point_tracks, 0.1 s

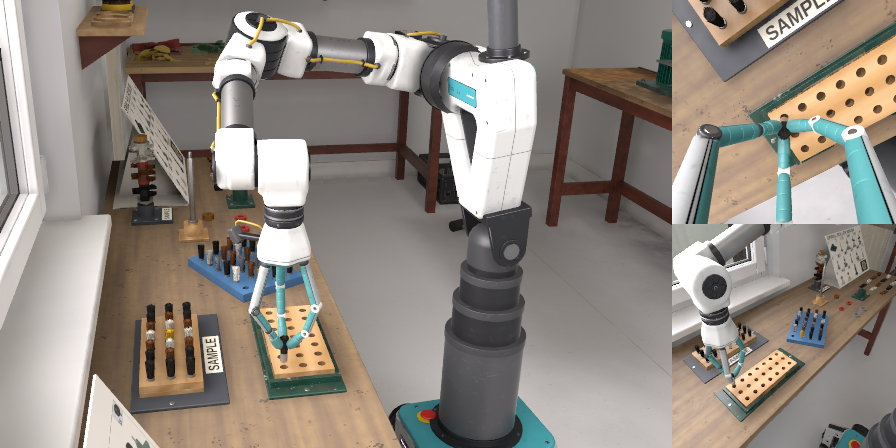R -83 185 1223, -3 93 37, 77 -22 60, 7, tips 0 -9 199, 9 5 199, -9 5 199. Base. Camera 700, 2 -93 -37
0: (283.0, 271.1, 1.179)
1: (276.0, 341.9, 1.215)
2: (289.8, 336.6, 1.232)
3: (0.000, -0.009, 0.199)
4: (0.009, 0.005, 0.199)
5: (-0.009, 0.005, 0.199)
base: (0.000, 0.000, 0.000)

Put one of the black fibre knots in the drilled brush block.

0: (282.9, 271.1, 1.180)
1: (278.0, 341.3, 1.218)
2: (288.1, 337.5, 1.230)
3: (0.000, 0.003, 0.194)
4: (-0.008, -0.005, 0.191)
5: (0.007, -0.005, 0.192)
